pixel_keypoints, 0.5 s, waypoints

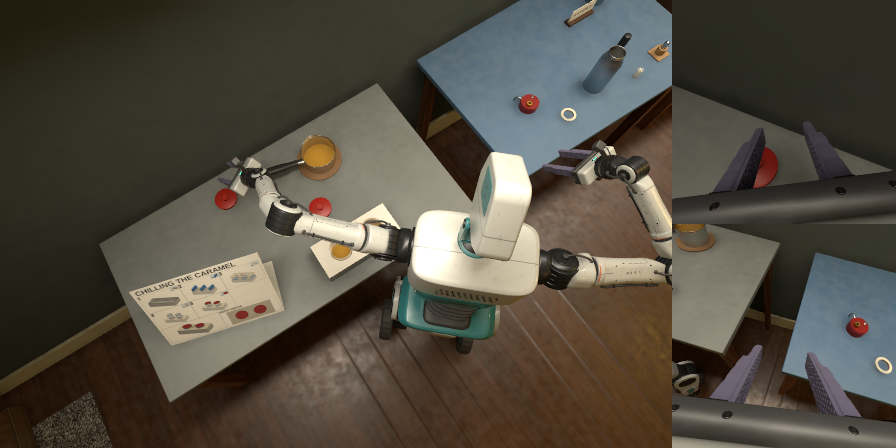R 703 -203 1459, -37 -22 90, 75 -64 16, 64. L -404 -189 1675, -64 -18 75, 45 -88 18, 56. Base. Camera 1630, -8 -32 -94

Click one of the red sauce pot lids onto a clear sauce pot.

R749410500 L401427530385431529386458523 B500500500
